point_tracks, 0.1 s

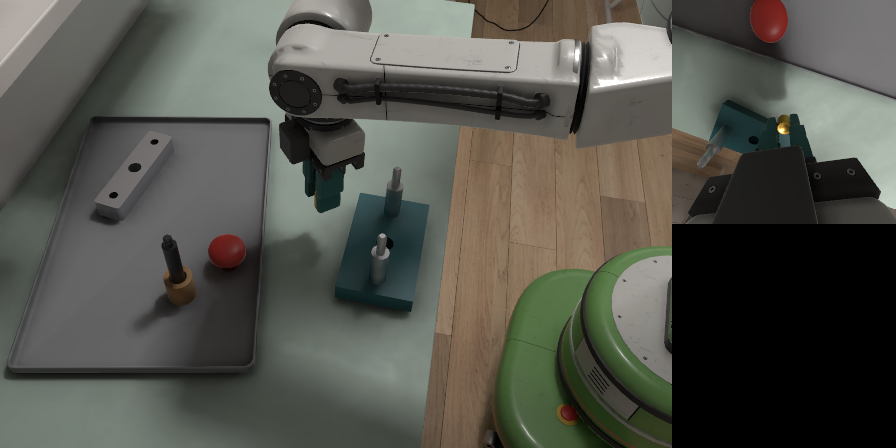R -16 -37 782, -3 64 76, -48 -68 56, 18. Base. Camera 647, 2 -64 -76
0: (323.2, 113.1, 0.690)
1: (329.2, 202.3, 0.771)
2: (314.0, 181.0, 0.793)
base: (0.000, 0.000, 0.000)

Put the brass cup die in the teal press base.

0: (362.9, 129.6, 0.680)
1: (362.6, 212.5, 0.767)
2: (352.2, 201.7, 0.777)
